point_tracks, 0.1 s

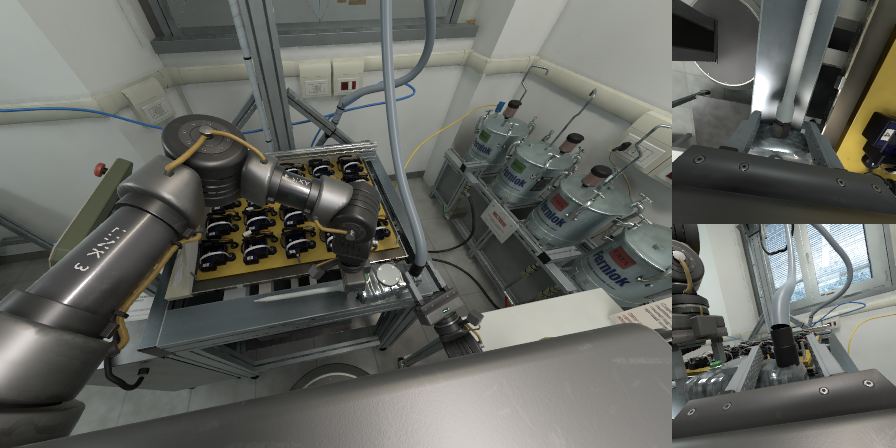R 215 123 591, -43 -87 26, 89 -36 28, 62. L 34 160 603, 0 63 78, -16 -77 62, 62. Base. Head -9 51. Camera 1465, 0 -63 -78
0: (442.1, 314.4, 0.560)
1: (404.5, 276.6, 0.579)
2: (429.0, 263.7, 0.602)
10: (350.0, 260.4, 0.510)
11: (344.8, 269.0, 0.629)
12: (350.8, 297.6, 0.578)
base: (0.000, 0.000, 0.000)
head: (-0.166, 0.895)

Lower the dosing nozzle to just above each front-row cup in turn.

0: (438.6, 308.4, 0.564)
1: (401.4, 271.1, 0.584)
2: (425.8, 258.4, 0.607)
10: (350.1, 264.1, 0.523)
11: (345.0, 271.7, 0.642)
12: (350.9, 300.0, 0.591)
head: (-0.168, 0.894)
